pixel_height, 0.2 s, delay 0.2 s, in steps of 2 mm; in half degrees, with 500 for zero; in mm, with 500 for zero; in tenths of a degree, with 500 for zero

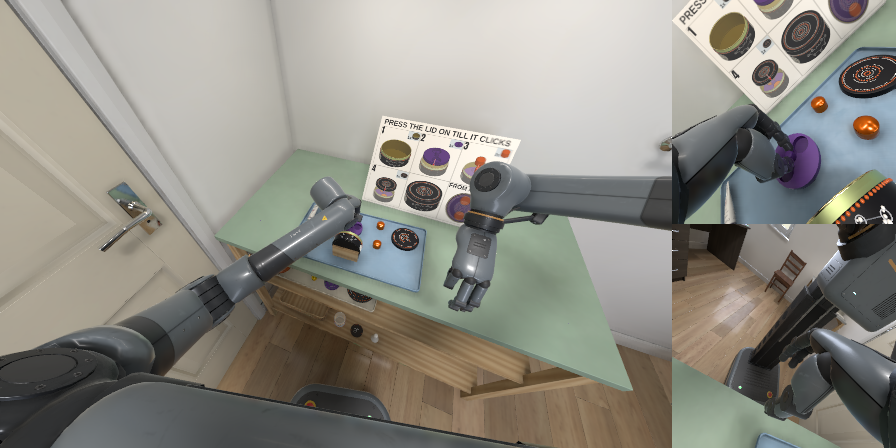R 264 448 209, -1 100 -6, -42 -6 -91, 61, tips 17 8 124, 27 85 125, 6 86 125, -13 40 66. L 47 566 501, 0 100 -1, -51 -1 -86, 0, tips 15 -34 123, 24 -57 125, 6 -44 70, -13 -40 62. Base. Camera 1401, 0 75 66, 100 0 0

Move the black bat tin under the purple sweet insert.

R450281476499512499513t500491500i501509500m500509500r500500500 L349220420t503488497i499512495m500500496r500500496 B500500500
